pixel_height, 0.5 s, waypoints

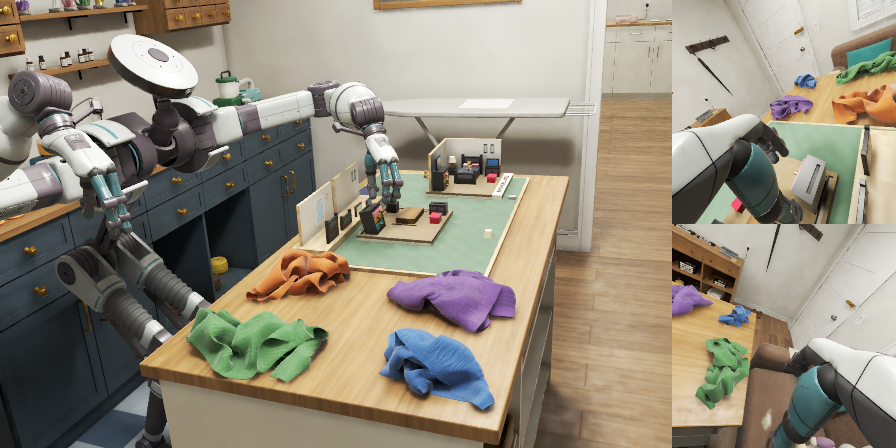R -455 370 1138, 1 100 0, 68 -1 -73, 119, tips 21 -14 152, 30 130 154, 6 130 155. L 86 548 1723, -5 99 -16, -44 12 89, 72, tips 21 -9 154, 33 -102 155, 9 -101 155. Base. Camera 670, -2 34 94, 100 7 0

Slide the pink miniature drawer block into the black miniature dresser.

R103217300t500500500 L371194128498438488495t500496500i500501500m500501500 B500500500
